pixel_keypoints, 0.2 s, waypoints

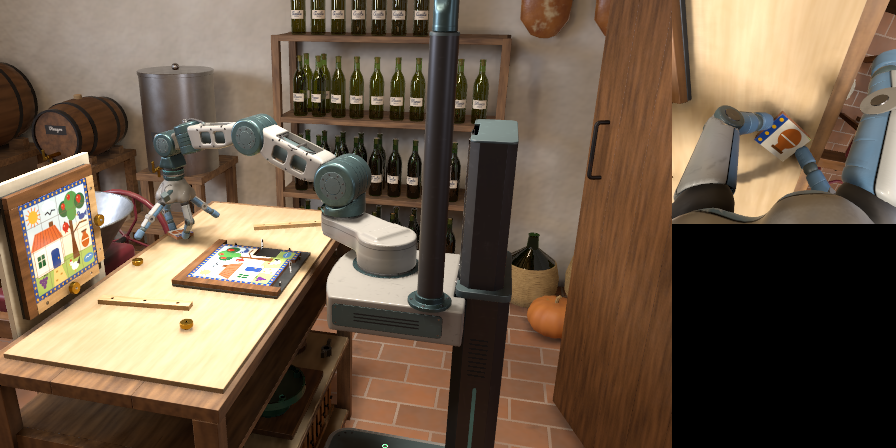R -460 19 1807, 0 94 35, -69 -25 68, 49, tips 0 -33 157, 126 0 136, 0 36 157, -128 0 134. Base. Camera 1510, 0 -94 -35

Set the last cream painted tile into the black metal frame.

R345436490355499494343493486t500511496i500500500m500478491r500500499 B500500500
